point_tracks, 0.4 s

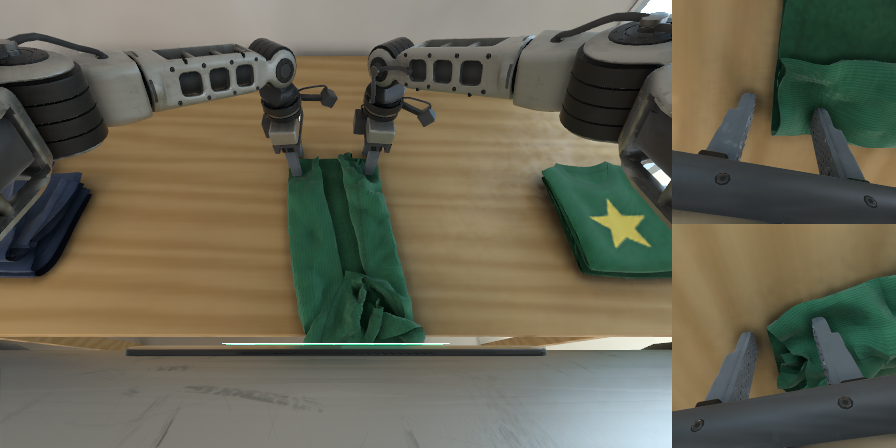R 71 -141 625, -9 54 84, 0 84 -54, 49. L -84 -138 623, 9 54 84, -1 84 -54, 49. Base. Head 0 62. Camera 501, 0 -47 -88
0: (379.3, 111.0, 0.525)
1: (366.4, 147.8, 0.644)
2: (368.3, 170.3, 0.606)
10: (283.7, 112.1, 0.523)
11: (295.3, 171.5, 0.605)
12: (297.9, 148.8, 0.642)
base: (0.000, 0.000, 0.000)
head: (-0.001, 1.081)

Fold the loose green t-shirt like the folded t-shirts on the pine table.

0: (379.3, 112.2, 0.525)
1: (366.6, 151.1, 0.640)
2: (368.1, 169.3, 0.609)
10: (283.4, 112.6, 0.522)
11: (295.3, 170.1, 0.606)
12: (297.4, 151.7, 0.637)
